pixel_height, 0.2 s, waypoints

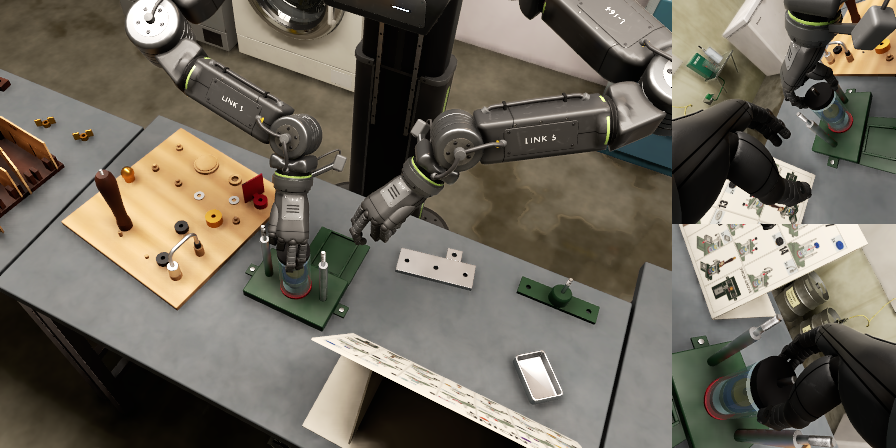R -57 845 561, -14 99 -1, 6 0 -100, 48, tips 12 8 104, 20 68 105, 5 69 105, -8 36 47, -18 35 43. L 83 764 548, 0 100 0, 92 0 40, 50, tips 13 -8 104, 20 -71 105, 5 -71 105, -8 -34 56, -18 -33 50. Base. Camera 985, 2 81 59, 100 -2 0

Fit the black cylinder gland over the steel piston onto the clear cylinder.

R293252131500500500485t501521497i499490499m500490498r500500500l501499501 L378229221500500500501t500500500i500500500m500500500r500500500l500500499 B500500500
